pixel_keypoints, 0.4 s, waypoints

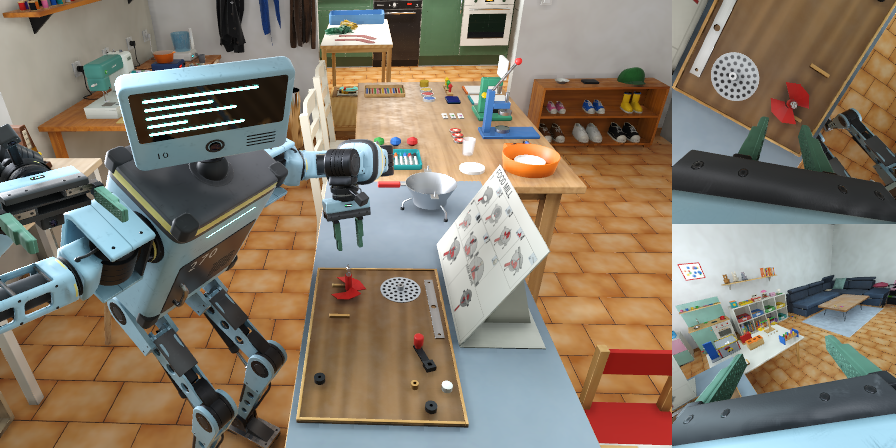R -343 4 657, 75 46 -47, -64 33 -70, 110. L 35 50 1259, 9 95 29, -97 16 -21, 43. Base. Camera 823, -3 -86 -51

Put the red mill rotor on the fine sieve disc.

R201446500288479500191528500 L506475496498545497521541494 B500500500
